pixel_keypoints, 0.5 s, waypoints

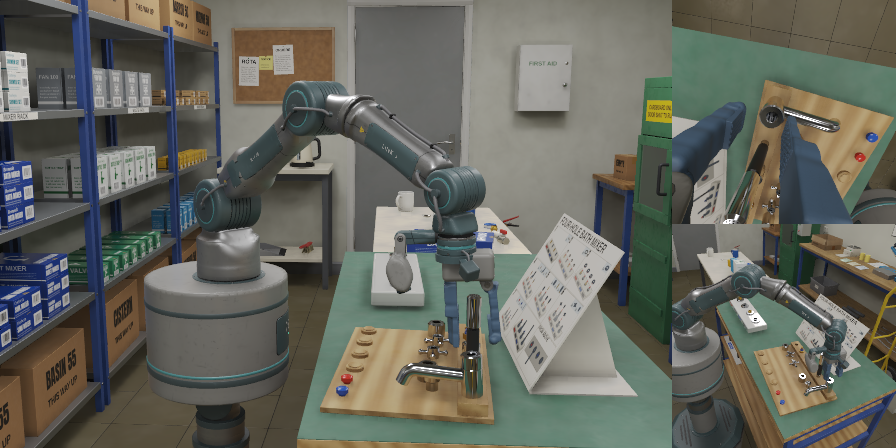R 206 190 1207, 6 99 16, -98 3 19, 48. Base. Camera 528, 0 -98 -17

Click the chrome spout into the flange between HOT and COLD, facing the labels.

R618597507641700506600700506 B500500500
